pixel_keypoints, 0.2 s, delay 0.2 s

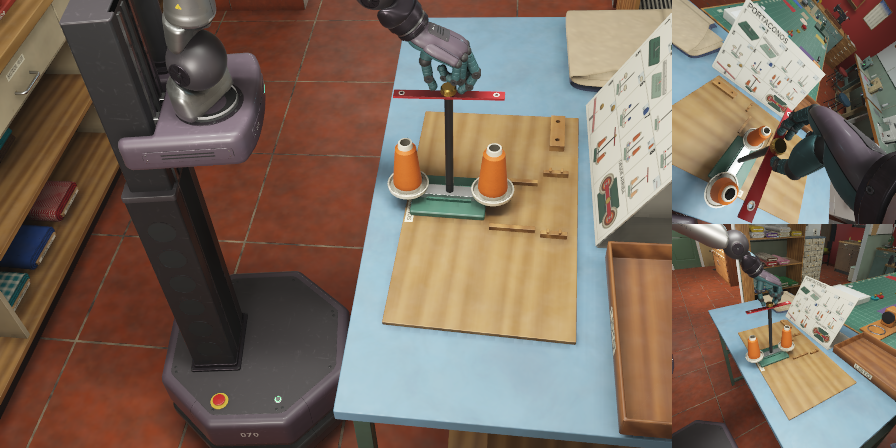R 199 -250 1418, 10 68 73, 98 4 -18, 35, tips 15 22 125, 24 72 126, 6 72 125, -10 40 66, -21 39 59. Base. Camera 1186, -11 -68 -73

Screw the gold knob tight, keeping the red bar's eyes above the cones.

R610203500599298491621281508t500500500i500501500r500500500l500500500 B500500500
